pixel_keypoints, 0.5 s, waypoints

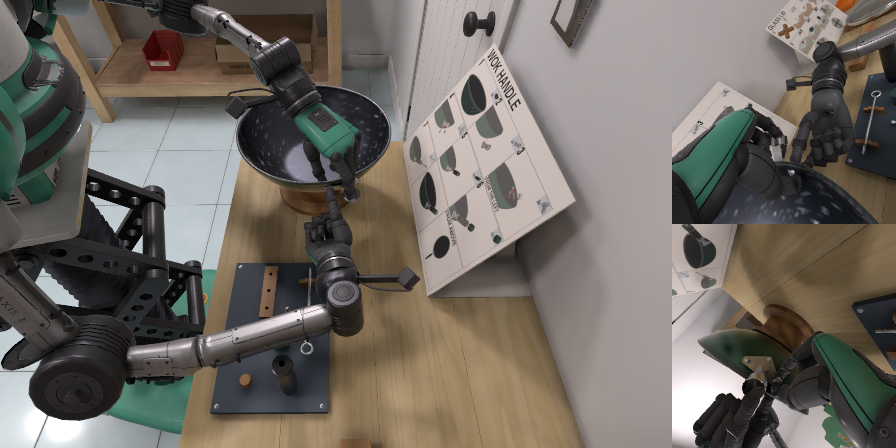R -11 -48 695, -18 -96 22, -4 23 97, 0, tips 17 36 124, 16 56 125, 6 45 63, -10 43 56, -22 42 51. L 1 -63 680, 17 73 66, -70 -39 60, 32, tips 15 -13 124, 15 -76 125, 6 -45 63, -10 -43 56, -22 -41 51. Base. Camera 646, -1 -62 -78

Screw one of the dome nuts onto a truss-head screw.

R505558504492456502491461502t500510497i502490496m500500500r500500501l500500500 L486351500492439494507449507t502480497i502514498m500500501r500500500l501500501 B500501500
